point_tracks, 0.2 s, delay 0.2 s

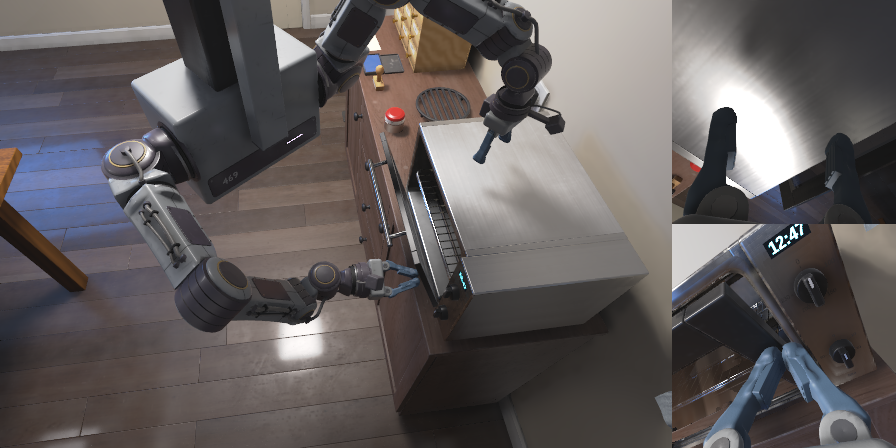R 152 108 819, 99 -1 14, 6 94 -33, 0. L 315 -156 825, 0 57 82, -74 56 -38, 72. Base. Camera 1712, 0 -57 -82
0: (352.1, 279.3, 0.802)
1: (410.9, 272.5, 0.822)
2: (412.1, 282.4, 0.815)
10: (512.8, 96.3, 0.726)
11: (478.0, 156.9, 0.807)
12: (505.1, 134.6, 0.842)
base: (0.000, 0.000, 0.000)

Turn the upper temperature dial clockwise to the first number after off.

0: (374.2, 281.1, 0.813)
1: (432.4, 269.5, 0.825)
2: (434.5, 279.2, 0.817)
10: (513.0, 96.1, 0.726)
11: (478.1, 156.7, 0.807)
12: (505.2, 134.5, 0.842)
